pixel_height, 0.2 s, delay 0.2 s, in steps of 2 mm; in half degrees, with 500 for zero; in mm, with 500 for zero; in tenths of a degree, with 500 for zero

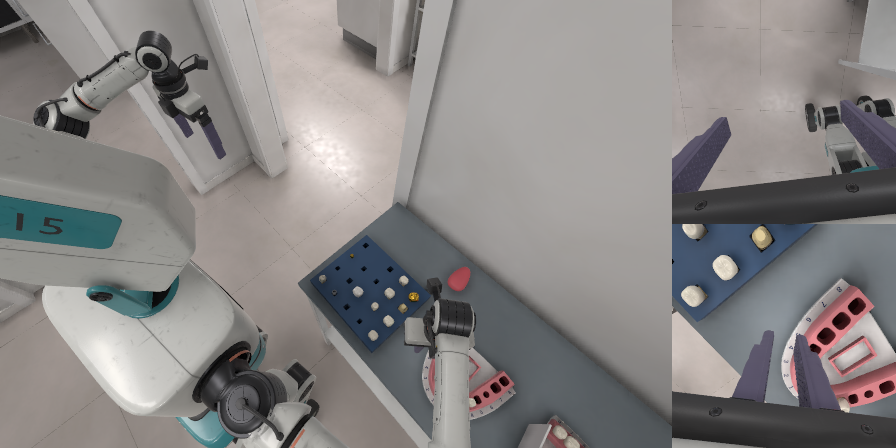R 166 836 152, 0 100 0, 100 0 -9, 24. L -397 641 656, 0 100 0, 79 0 -62, 128. Base. Camera 1786, -5 86 51, 100 5 0

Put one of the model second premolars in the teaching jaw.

R401325475501468500503 L203141572 B500500500
